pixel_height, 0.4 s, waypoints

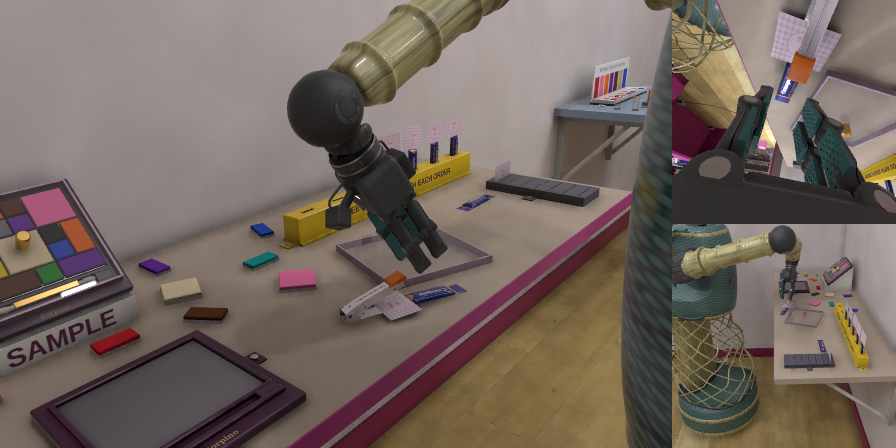R 92 303 710, 48 85 23, -43 0 90, 36. Base. Camera 388, -2 35 94, 100 5 0

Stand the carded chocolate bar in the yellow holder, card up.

R428263053498501504502 B500500500
